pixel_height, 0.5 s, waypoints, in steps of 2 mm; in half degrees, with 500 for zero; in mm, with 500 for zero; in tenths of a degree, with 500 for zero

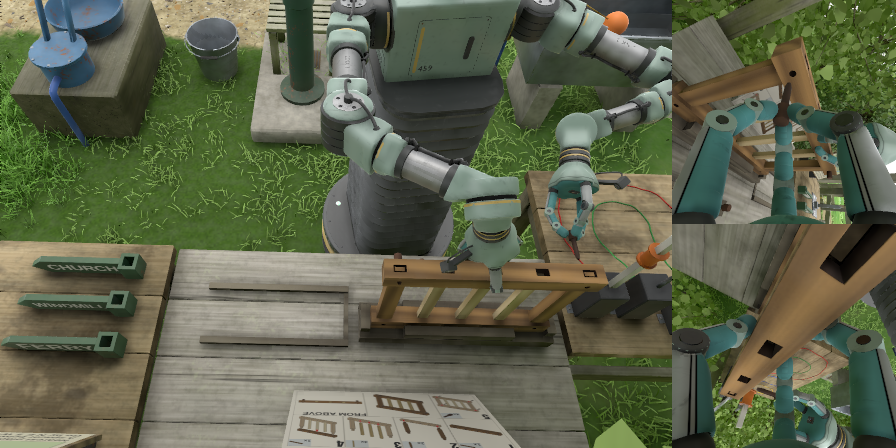R 322 784 372, 31 95 -3, 3 2 100, 44, tips 0 -37 147, 24 13 145, -22 14 145. L 505 794 460, -20 20 -96, 14 -96 -23, 10, tips 0 12 146, 14 -7 146, -10 -6 146. Base. Camera 1849, 2 86 51, 100 -3 0

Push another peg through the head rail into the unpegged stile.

R491266533500500499485t500518495i498491498m501489497 L572230529499502498490t500487493i484509490m515507491 B500500500
